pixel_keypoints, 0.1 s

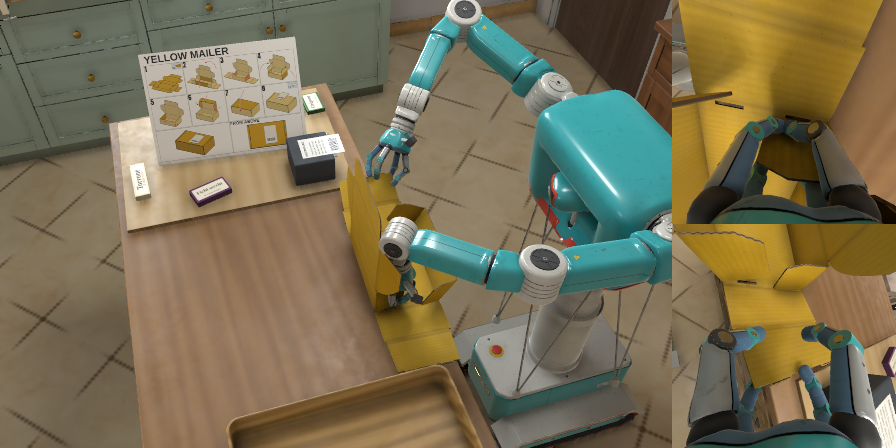R 120 -121 1817, -37 93 7, -84 -37 41, 55, tips 0 -34 123, 34 0 123, 0 34 124, -36 0 123. L 137 173 1615, 3 67 74, -33 71 -62, 0, tips 0 6 122, 7 0 123, 0 -8 122, -8 0 122. Base. Camera 1329, -2 -68 -73

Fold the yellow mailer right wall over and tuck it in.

R563356482557429478533414488t500500499i500500500m500500499r502500500 L559569506557620507559613504t500473477i462499460m500535464r538500463 B500500500
